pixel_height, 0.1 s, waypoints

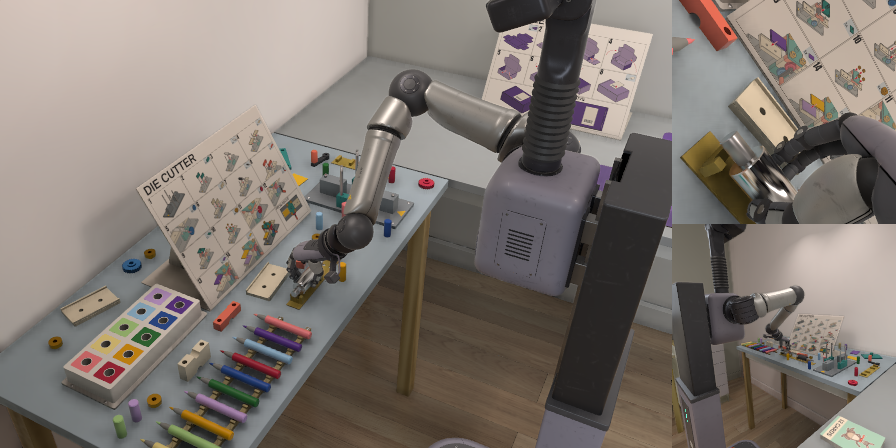R -62 971 1137, -5 99 12, -88 -10 46, 23, tips 13 21 104, 20 57 105, 5 57 105, -8 34 49. Base. Camera 1007, 0 59 81, 100 0 0

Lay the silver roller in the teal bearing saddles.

R305265064500500500485t503529488i498484495m500487495r500501498 B500500500
